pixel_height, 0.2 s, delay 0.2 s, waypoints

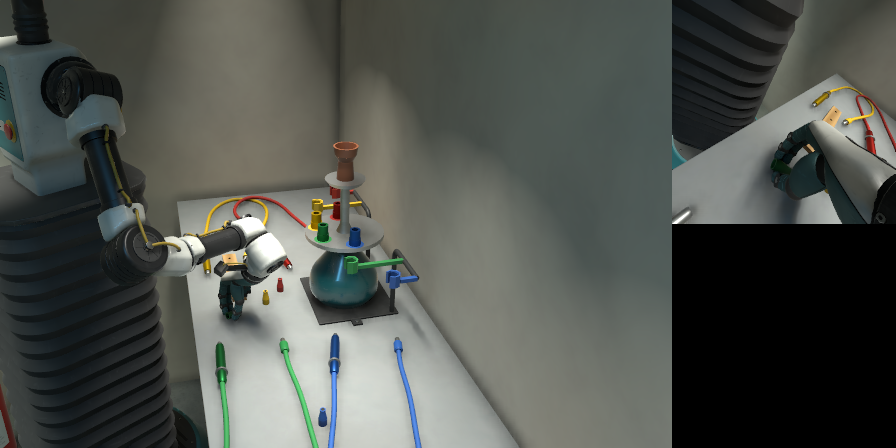R -242 902 1346, -12 99 -9, -58 0 81, 16, tips 15 30 124, 24 61 125, 7 62 125, -10 43 56, -22 42 51. Base. Camera 922, 0 44 90, 100 -1 0

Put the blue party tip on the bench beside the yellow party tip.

R243299066500500500517t500492500i500510500m500509500r500498507l501498506 B500500500
